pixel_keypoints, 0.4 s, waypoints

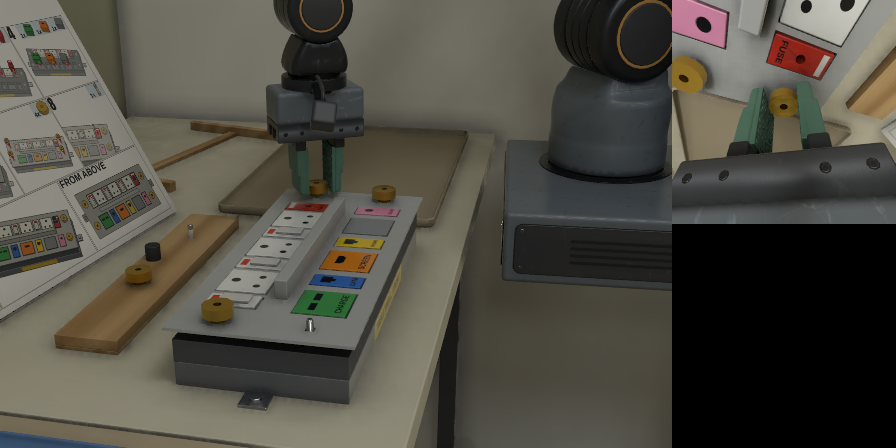R -22 -50 1009, 1 94 34, -96 11 -27, 25. Base. Camera 381, -1 -94 -35

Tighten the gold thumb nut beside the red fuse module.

R476270498485434487471429511 B500500500
